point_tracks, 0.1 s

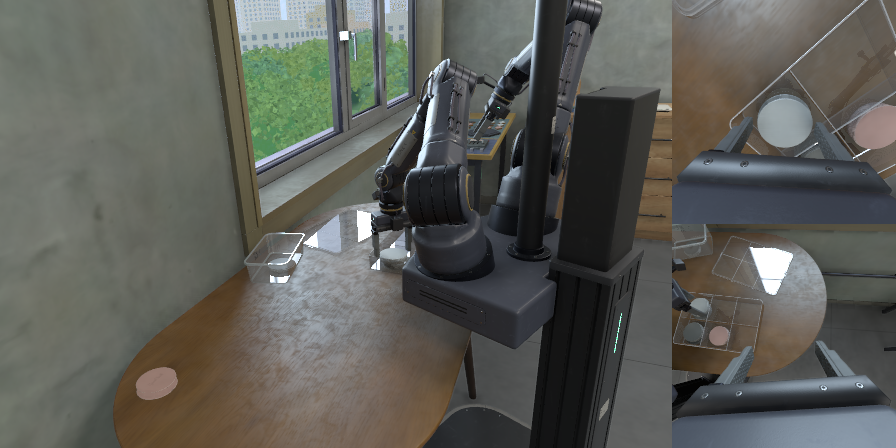R 463 -296 1576, -44 78 45, 26 -37 89, 88. L 166 75 1413, 7 93 37, 95 -17 26, 88. Base. Camera 1398, -6 -93 -37
0: (498.7, 99.5, 1.522)
1: (476.9, 135.8, 1.528)
2: (476.8, 128.9, 1.625)
10: (390.6, 210.3, 1.369)
11: (408.6, 245.2, 1.427)
12: (374.5, 252.2, 1.399)
base: (0.000, 0.000, 0.000)

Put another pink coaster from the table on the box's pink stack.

10: (390.3, 205.0, 1.362)
11: (408.3, 240.3, 1.421)
12: (374.1, 247.2, 1.393)
